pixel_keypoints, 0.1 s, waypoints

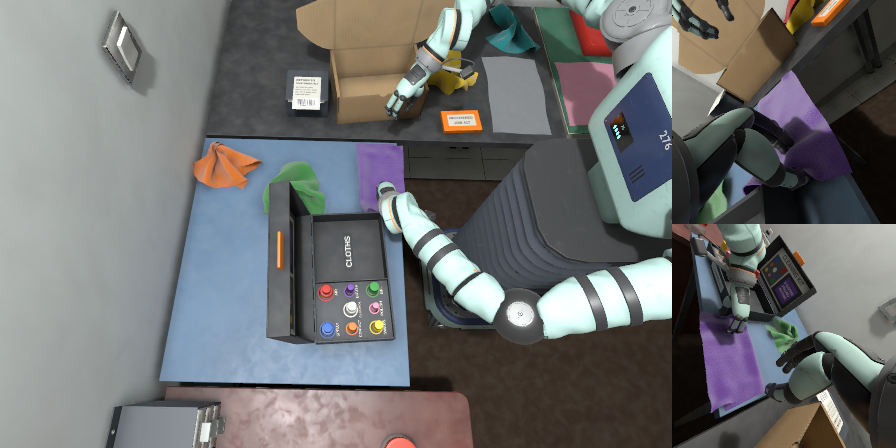R 159 -274 886, -9 43 90, -81 49 -31, 26, tips 13 20 104, 17 59 105, 3 58 105. L 127 -53 954, -3 35 94, 18 92 -34, 33, tips 12 -5 104, 18 -51 105, 3 -50 105. Base. Camera 870, 2 -39 -92

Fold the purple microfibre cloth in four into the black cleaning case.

R578273501572326502556338499t500500500i500501500m500500500 L554436504548478505545455502t501497500i500506500m500508500 B500500500
